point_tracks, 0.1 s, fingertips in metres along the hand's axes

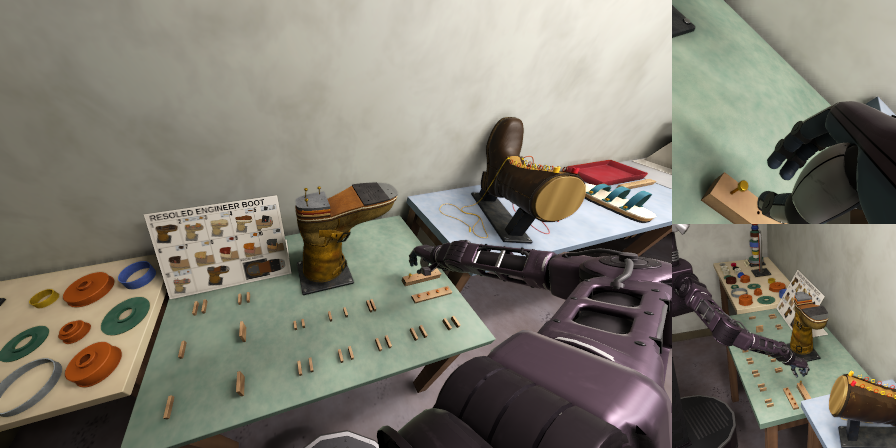R 265 142 735, -2 71 70, -26 -68 69, 17, tips 13 24 104, 20 54 105, 6 54 105, -8 34 55, -18 33 50. Base. Camera 682, 0 -76 -65
0: (426.9, 242.3, 0.651)
1: (418.7, 270.9, 0.722)
2: (412.9, 261.6, 0.748)
3 thumb: (0.013, 0.024, 0.104)
4 index: (0.020, 0.054, 0.105)
5 middle: (0.006, 0.054, 0.105)
6 ring: (-0.008, 0.034, 0.055)
7 little: (-0.018, 0.033, 0.050)
base: (0.000, 0.000, 0.000)

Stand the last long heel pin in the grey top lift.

0: (425.7, 245.0, 0.659)
1: (417.8, 273.0, 0.730)
2: (412.1, 263.8, 0.756)
3 thumb: (0.013, 0.025, 0.105)
7 little: (-0.018, 0.033, 0.049)
